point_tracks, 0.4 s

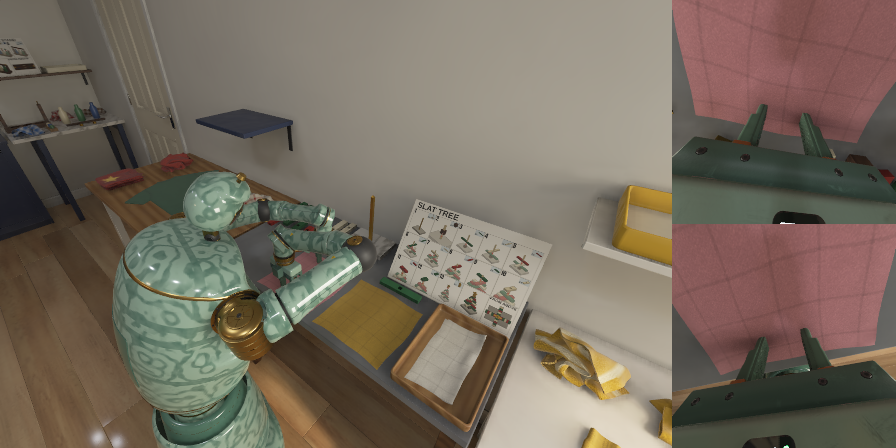R -166 220 1073, 1 84 54, 74 36 -57, 46. L -45 149 1180, 1 84 54, -74 -36 57, 46. Base. Camera 789, -1 -84 -55
0: (284.1, 259.3, 1.008)
1: (281.5, 281.4, 1.092)
2: (293.7, 290.5, 1.054)
10: (322.6, 236.2, 1.115)
11: (317.4, 258.1, 1.199)
12: (329.7, 265.5, 1.162)
base: (0.000, 0.000, 0.000)

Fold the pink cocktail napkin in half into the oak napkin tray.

0: (284.1, 259.8, 1.010)
1: (281.5, 281.8, 1.094)
2: (293.8, 290.8, 1.056)
10: (322.5, 236.7, 1.117)
11: (317.3, 258.5, 1.200)
12: (329.6, 265.9, 1.163)
